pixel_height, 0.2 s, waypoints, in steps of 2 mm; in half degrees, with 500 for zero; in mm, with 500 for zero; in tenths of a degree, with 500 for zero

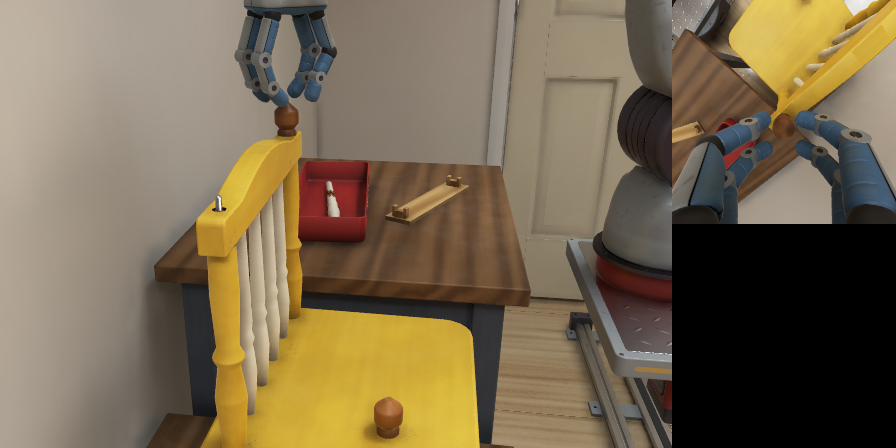R -58 151 839, 0 100 0, -79 0 -61, 26, tips 19 -21 146, 18 21 147, -18 21 147, -18 -21 146. Base. Camera 1191, 0 36 93, 100 0 0

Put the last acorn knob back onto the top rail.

R302085525500482500499t500499500i500500500m500500500r500500500 B500501500
